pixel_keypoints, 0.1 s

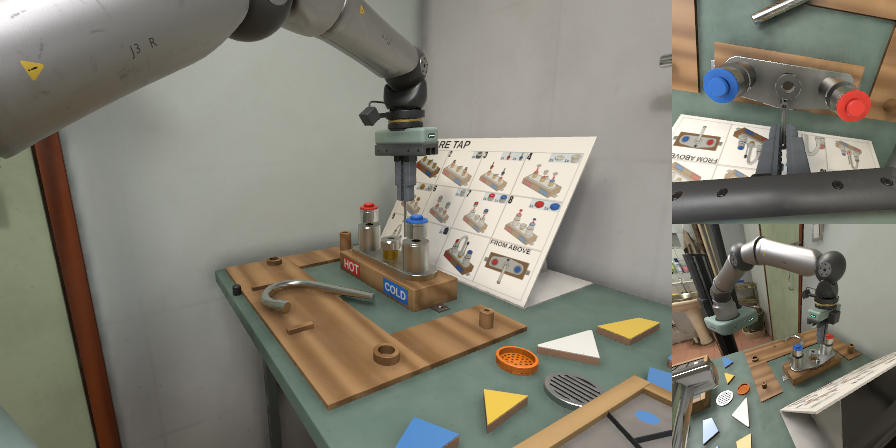R 132 -56 719, 5 97 23, -66 -14 73, 5. Base. Camera 285, -4 -97 -23

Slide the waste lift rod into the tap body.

R568365502572462506564460500 B500500500
